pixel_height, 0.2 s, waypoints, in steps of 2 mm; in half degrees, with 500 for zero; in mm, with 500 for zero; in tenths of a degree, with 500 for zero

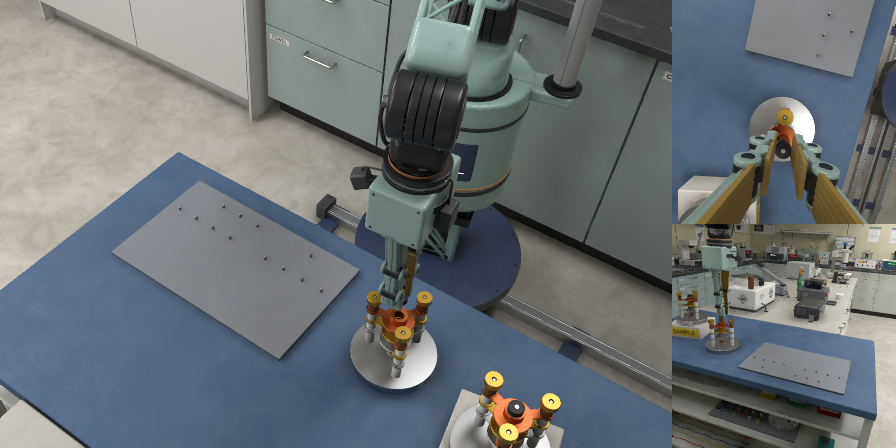R 128 904 724, 0 100 0, 49 0 87, 20. Base. Camera 1939, 3 73 69, 100 -4 0

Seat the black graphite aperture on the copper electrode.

R397294512500500500480 B500500500
